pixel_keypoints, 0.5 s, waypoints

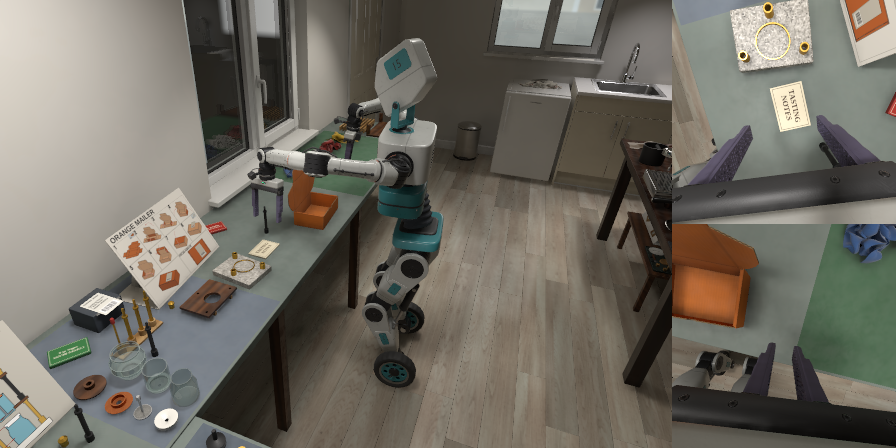R 57 -318 2211, -14 83 54, 27 -49 83, 28. L -284 -32 1819, -6 92 40, -89 -23 40, 103. Base. Camera 1064, 1 -86 -51

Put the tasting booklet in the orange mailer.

R514371500 L427472519414507516439516521 B500500500
